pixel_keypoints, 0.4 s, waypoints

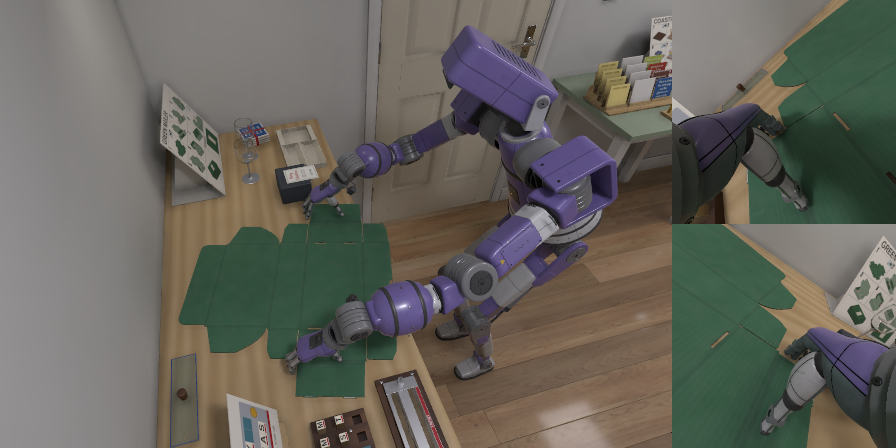R -39 -31 1437, 9 70 71, -100 5 8, 96, tips 15 -12 123, 21 106 124, 4 106 125, -13 107 122. L -50 345 1070, 8 70 71, 100 -7 -4, 96, tips 15 12 123, 21 -106 124, 4 -107 125, -13 -107 122. Base. Camera 1820, -2 -70 -71

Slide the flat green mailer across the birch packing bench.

R487442508507481507474483507t500500500i500500500m500500500r500500500 L479646526507681524463685526t500500500m500501500 B500500500
